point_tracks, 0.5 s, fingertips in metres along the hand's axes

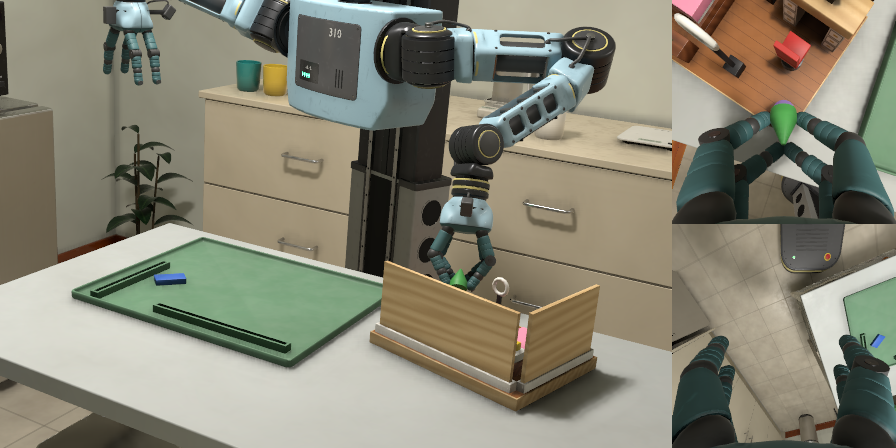R -391 -290 1745, -6 95 31, 63 28 -73, 112, tips 19 -66 131, 19 66 131, -19 66 131, -19 -66 131. L 196 91 1459, -13 99 -6, -98 -12 18, 23, tips 18 19 131, 19 -20 131, -19 -6 128, -19 7 128. Base. Camera 577, 6 -95 -31
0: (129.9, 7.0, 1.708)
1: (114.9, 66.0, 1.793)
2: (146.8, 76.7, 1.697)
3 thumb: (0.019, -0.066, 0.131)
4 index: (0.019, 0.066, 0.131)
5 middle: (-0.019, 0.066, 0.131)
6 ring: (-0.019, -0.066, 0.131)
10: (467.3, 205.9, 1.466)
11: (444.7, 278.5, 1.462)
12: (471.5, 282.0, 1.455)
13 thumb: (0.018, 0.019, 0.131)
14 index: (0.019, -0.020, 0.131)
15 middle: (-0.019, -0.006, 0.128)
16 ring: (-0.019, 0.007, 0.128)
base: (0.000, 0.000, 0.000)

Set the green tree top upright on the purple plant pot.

0: (129.8, 7.0, 1.709)
1: (114.8, 66.0, 1.794)
2: (146.8, 76.7, 1.698)
10: (467.1, 199.9, 1.409)
11: (450.4, 269.7, 1.455)
12: (468.0, 272.1, 1.450)
13 thumb: (0.019, 0.014, 0.130)
14 index: (0.019, -0.014, 0.129)
15 middle: (-0.019, -0.008, 0.129)
16 ring: (-0.019, 0.009, 0.129)
